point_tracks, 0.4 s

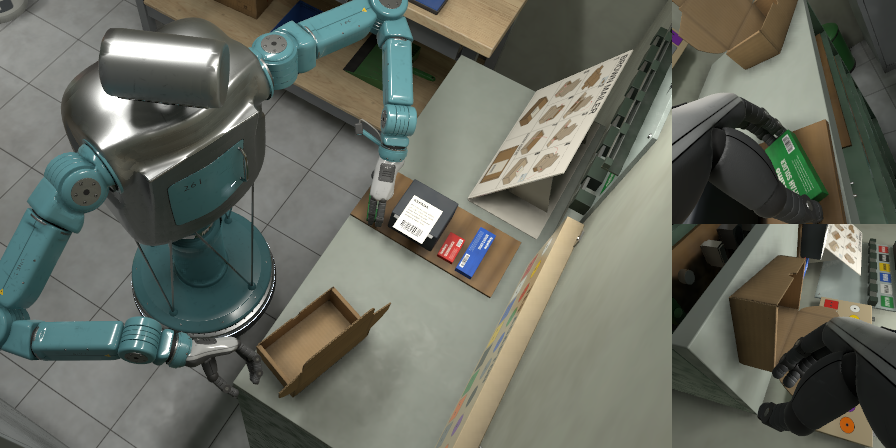R -181 311 1262, 49 83 27, 78 -56 28, 30, tips 15 24 124, 21 69 126, 4 69 125. L 95 -49 1548, -7 46 88, 13 -87 47, 77, tips 16 -3 125, 21 -95 126, 4 -95 125. Base. Camera 2209, 8 -47 -88
0: (208.6, 334.6, 1.230)
1: (231.7, 390.5, 1.255)
2: (252.5, 374.6, 1.269)
3: (0.015, 0.024, 0.124)
4: (0.021, 0.069, 0.126)
5: (0.004, 0.069, 0.125)
10: (381.6, 176.2, 1.442)
11: (376.7, 185.6, 1.571)
12: (372.6, 220.2, 1.526)
13: (0.016, -0.003, 0.125)
14: (0.021, -0.095, 0.126)
15: (0.004, -0.095, 0.125)
base: (0.000, 0.000, 0.000)

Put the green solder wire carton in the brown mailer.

0: (208.6, 334.6, 1.230)
1: (231.6, 390.5, 1.255)
2: (252.5, 374.5, 1.269)
10: (382.6, 172.4, 1.428)
11: (377.3, 184.8, 1.553)
12: (373.8, 214.2, 1.515)
13: (0.015, -0.008, 0.125)
14: (0.021, -0.092, 0.127)
15: (0.004, -0.089, 0.125)
